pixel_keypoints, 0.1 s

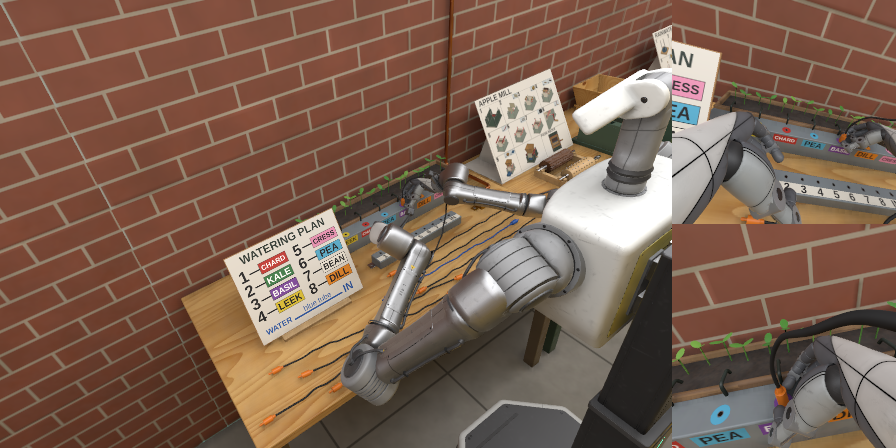R 250 -76 1587, -58 73 35, -20 -55 81, 11, tips 17 31 122, 18 71 123, 7 47 80, -11 44 71. L 188 32 1326, 57 16 81, 77 26 -59, 22, tips 15 -24 122, 17 -77 124, 6 -47 80, -11 -43 71. Base. Camera 1003, -12 -79 -60

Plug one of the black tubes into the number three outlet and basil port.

R588429499569471497565462502t500500500i500500500m500500500r500500500 L540505500t500501501m500500500r500500500 B500500500
